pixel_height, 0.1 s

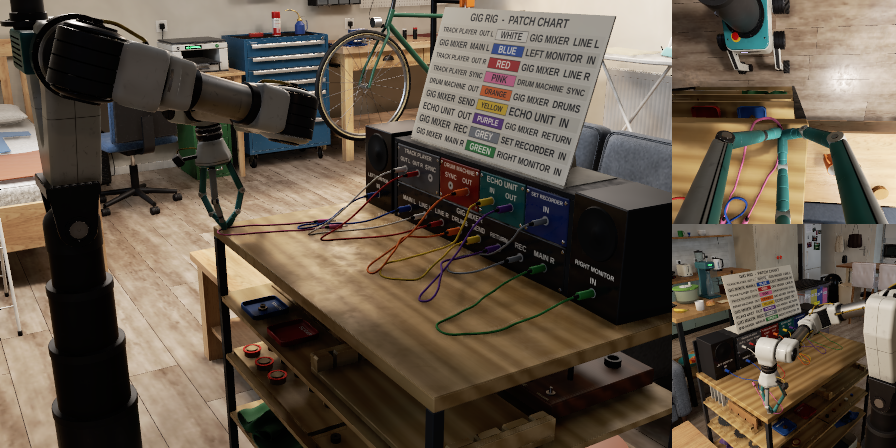R -271 558 1714, 10 99 -2, 4 1 100, 0, tips 0 -9 199, 3 -1 195, -6 1 197. Base. Camera 569, -1 31 95, 100 2 0

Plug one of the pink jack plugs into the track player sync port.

R221221012501509500500t500504499i492498498m509497496 B500500500
